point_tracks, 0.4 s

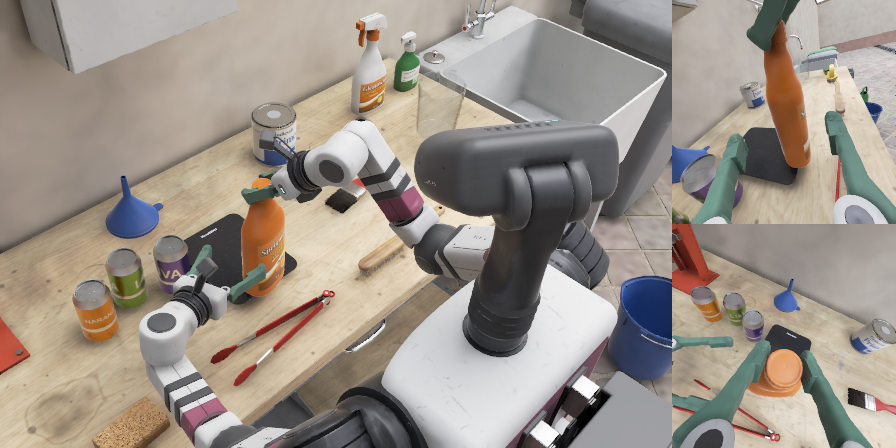R -134 -64 1232, -67 17 72, 53 -57 63, 35. L -183 70 1238, 40 -49 77, 91 29 -29, 95. Camera 1080, 4 -72 -69
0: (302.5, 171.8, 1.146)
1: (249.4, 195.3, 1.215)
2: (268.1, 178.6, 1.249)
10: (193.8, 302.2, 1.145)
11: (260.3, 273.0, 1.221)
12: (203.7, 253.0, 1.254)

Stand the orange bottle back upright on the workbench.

0: (329.9, 153.6, 1.173)
1: (280.2, 174.0, 1.250)
2: (291.6, 164.1, 1.271)
10: (194.1, 302.9, 1.143)
11: (260.7, 273.6, 1.219)
12: (204.1, 253.4, 1.252)
